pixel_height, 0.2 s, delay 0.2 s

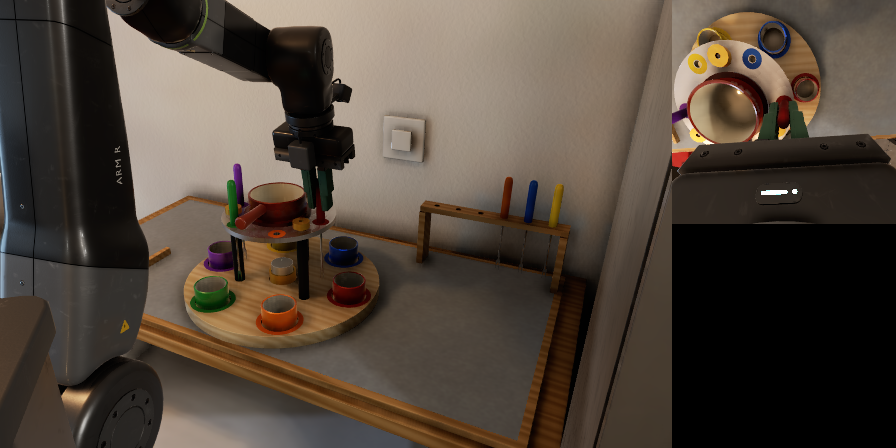R -27 317 769, 8 99 15, 89 0 -45, 13. Base. Camera 511, 0 42 91, 100 1 0

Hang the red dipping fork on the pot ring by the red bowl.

R319200193500500500511 B500500500
